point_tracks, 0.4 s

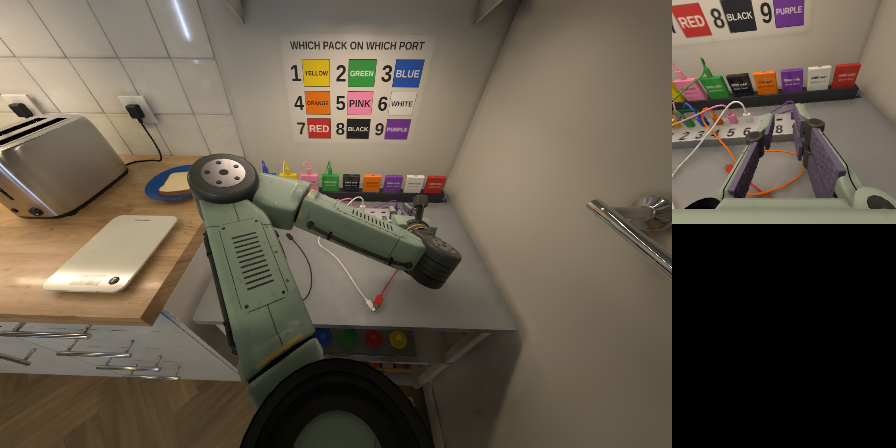R 172 -33 613, 2 -41 91, 99 10 2, 24. Base. Head 1 45. Camera 528, 0 -71 -70
0: (410.8, 229.8, 0.503)
1: (390.1, 210.0, 0.612)
2: (406.0, 211.6, 0.614)
base: (0.000, 0.000, 0.000)
head: (0.010, 0.777)

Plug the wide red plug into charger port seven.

0: (407.7, 227.6, 0.425)
1: (382.5, 229.9, 0.544)
2: (399.9, 235.3, 0.543)
head: (0.008, 0.778)
